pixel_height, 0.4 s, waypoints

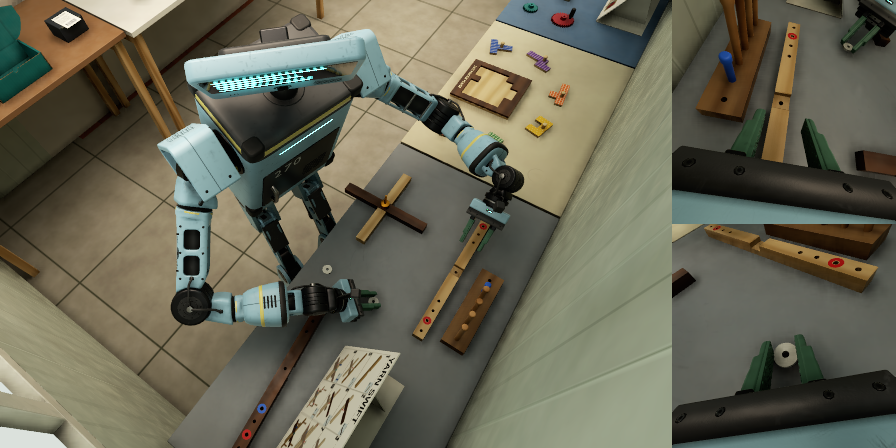R 66 1218 452, 79 58 21, 26 0 -97, 27. L 359 1152 602, -44 64 -63, -82 0 58, 46. Base. Camera 1240, -3 86 50, 100 4 0

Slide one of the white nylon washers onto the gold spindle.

R372249075499461500495 L471242088
